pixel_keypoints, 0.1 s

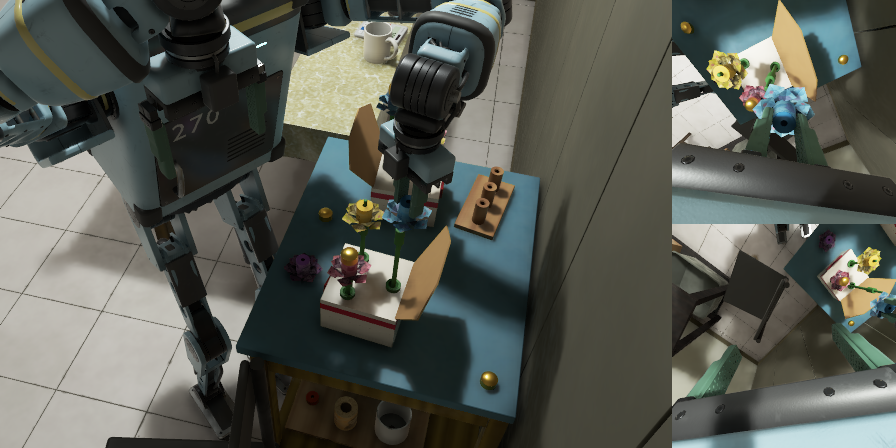R -140 -92 749, -1 67 74, 77 -47 43, 110. L 109 -33 983, -2 68 74, 56 62 -55, 26. Base. Camera 1055, 1 -67 -74

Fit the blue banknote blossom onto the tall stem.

R362242501 L578360522578464522561439519 B500500500
